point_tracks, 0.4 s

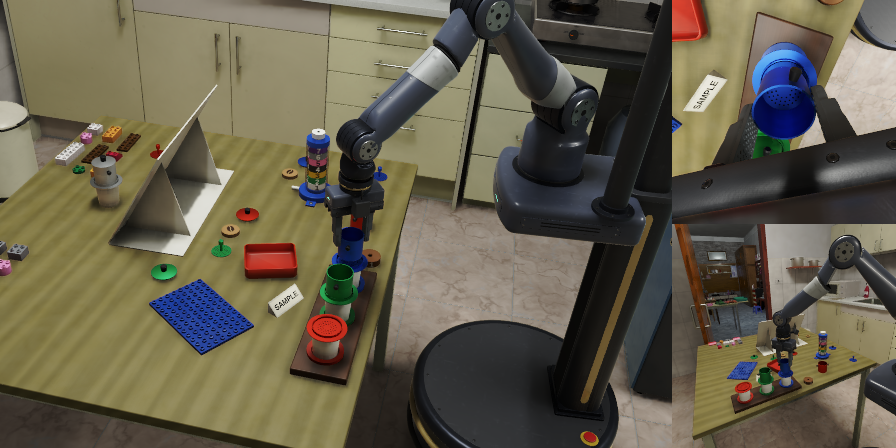R 32 27 1533, -5 82 57, 94 -16 32, 52. Base. Camera 1813, 5 -82 -57
0: (354.2, 186.7, 1.465)
1: (334.0, 238.8, 1.522)
2: (366.4, 233.1, 1.545)
base: (0.000, 0.000, 0.000)

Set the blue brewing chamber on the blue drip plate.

0: (354.1, 194.2, 1.475)
1: (334.6, 245.6, 1.532)
2: (365.6, 240.0, 1.554)
